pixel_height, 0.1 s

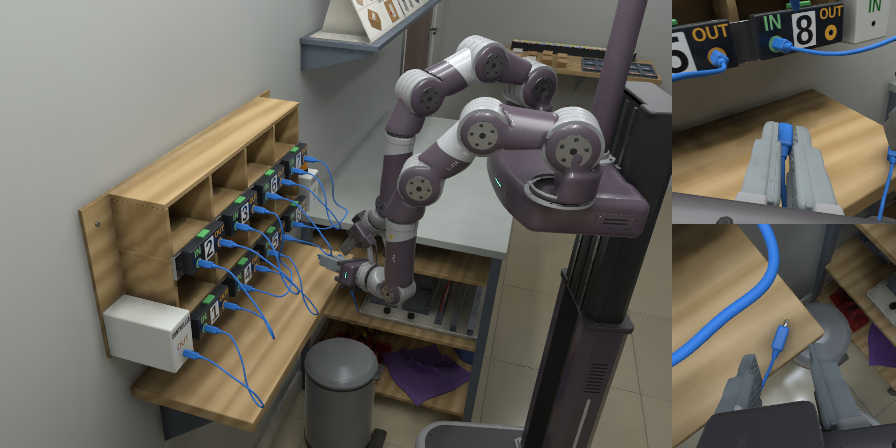R 69 836 1394, -38 80 46, 72 -5 69, 42. L 4 807 1272, -71 13 69, 69 30 66, 12. Base. Camera 902, 2 48 88, 100 -3 0

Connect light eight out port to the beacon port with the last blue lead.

R351247064495511501500 L327259096500500500488
